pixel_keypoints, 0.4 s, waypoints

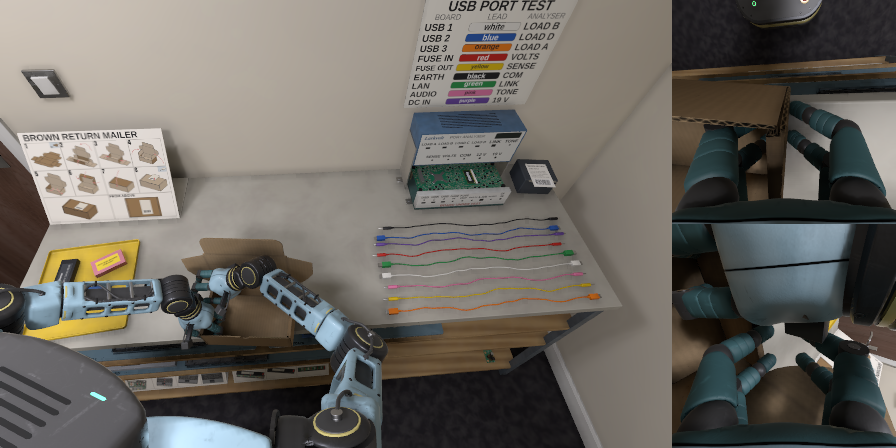R -356 181 974, -78 31 54, -62 -52 -59, 22, tips 19 -17 130, 19 21 131, -19 21 131, -19 -17 130. L -347 290 995, 8 59 80, -100 5 6, 6, tips 18 12 128, 19 -11 127, -19 -12 127, -19 10 129. Base. Camera 1849, 3 -60 -80

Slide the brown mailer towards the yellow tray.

R397585508379607515359593499t499475503i500500501m500500501r500474503 L357628500371654499377654500t500493498i500509496m500510496r500489496 B500500500
